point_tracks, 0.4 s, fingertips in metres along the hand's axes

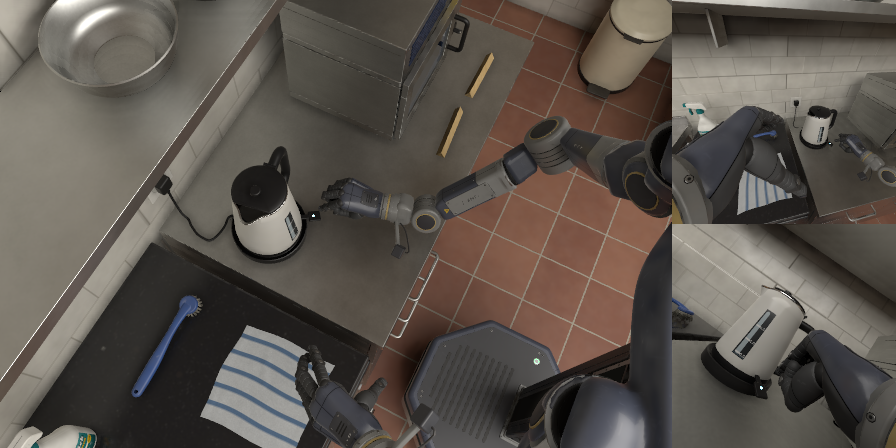R -29 -38 1367, -77 9 63, -61 -41 -68, 0, tips 21 44 80, 17 48 124, 6 43 74, -10 40 67, -22 39 60. L 15 222 905, 11 -32 94, 92 40 3, 96, tips 15 12 123, 21 -106 124, 4 -106 125, -13 -107 122, -28 -104 102. Camera 1331, 0 -38 -92
0: (364.2, 200.8, 1.291)
1: (325.3, 208.5, 1.374)
2: (320.0, 204.8, 1.360)
3 thumb: (0.021, 0.044, 0.080)
4 index: (0.017, 0.048, 0.124)
5 middle: (0.006, 0.043, 0.074)
6 ring: (-0.010, 0.040, 0.067)
7 little: (-0.022, 0.039, 0.060)
10: (337.0, 417.6, 0.792)
11: (379.7, 383.0, 0.907)
12: (310.2, 353.5, 0.903)
13 thumb: (0.015, 0.012, 0.123)
14 index: (0.021, -0.106, 0.124)
15 middle: (0.004, -0.106, 0.125)
16 ring: (-0.013, -0.107, 0.122)
17 little: (-0.028, -0.104, 0.102)

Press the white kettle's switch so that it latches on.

0: (397.7, 196.4, 1.239)
1: (353.9, 204.2, 1.318)
2: (348.9, 200.2, 1.304)
4 index: (0.017, 0.047, 0.125)
10: (338.7, 417.7, 0.791)
11: (381.1, 383.1, 0.906)
12: (311.6, 353.6, 0.903)
